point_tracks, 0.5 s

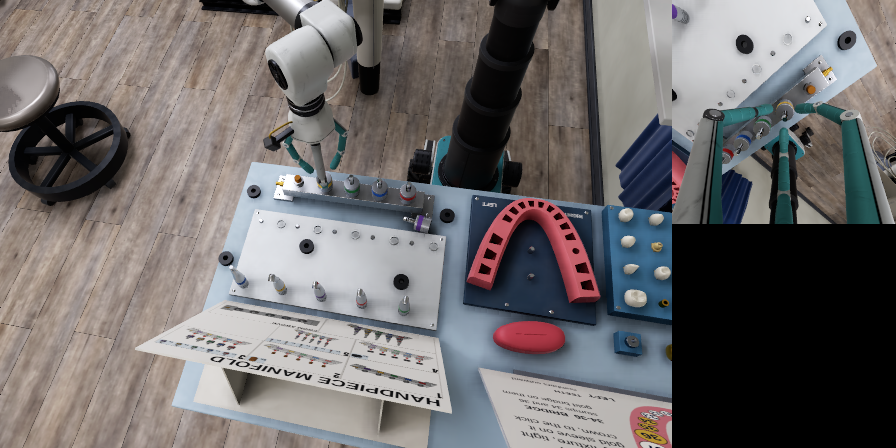R -27 -104 934, 10 45 89, -16 -87 46, 39, tips 0 -26 200, 23 13 199, -23 13 199. Base. Camera 868, -8 -45 -89
0: (313.2, 134.5, 0.827)
1: (323.6, 183.8, 0.920)
2: (319.5, 159.7, 0.947)
3: (0.000, -0.026, 0.200)
4: (0.023, 0.013, 0.199)
5: (-0.023, 0.013, 0.199)
base: (0.000, 0.000, 0.000)

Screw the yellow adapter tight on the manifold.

0: (315.4, 137.3, 0.833)
1: (325.9, 185.5, 0.927)
2: (318.2, 162.0, 0.954)
